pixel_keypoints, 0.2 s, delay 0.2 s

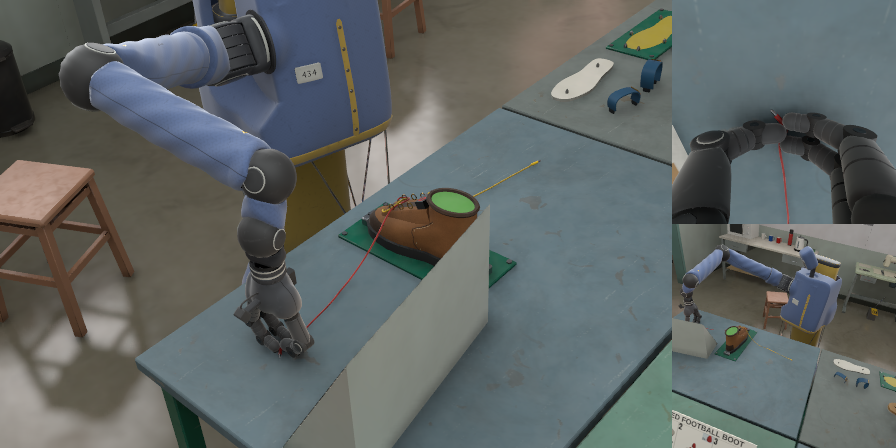R -94 220 1592, 10 77 63, -73 -37 58, 0, tips 0 -9 158, 15 8 159, -15 6 159. Base. Camera 1911, -9 -80 -59

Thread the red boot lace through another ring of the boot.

R438603496t500501500i500499500m500499500 B500500500
